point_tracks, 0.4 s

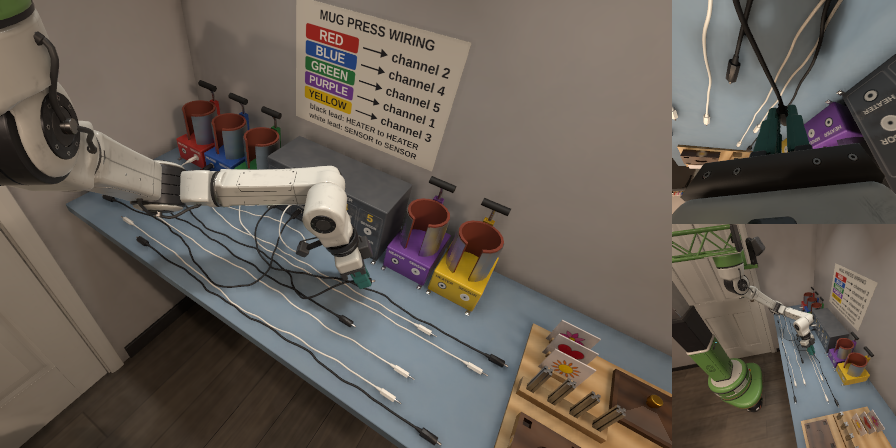R 60 121 837, 36 65 67, -9 -69 72, 14. Base. Camera 736, 8 -72 -69
0: (343.5, 244.6, 0.757)
1: (363.1, 283.9, 0.825)
2: (360.9, 271.8, 0.849)
base: (0.000, 0.000, 0.000)

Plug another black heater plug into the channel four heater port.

0: (328.5, 229.4, 0.783)
1: (345.8, 257.4, 0.875)
2: (340.8, 251.9, 0.886)
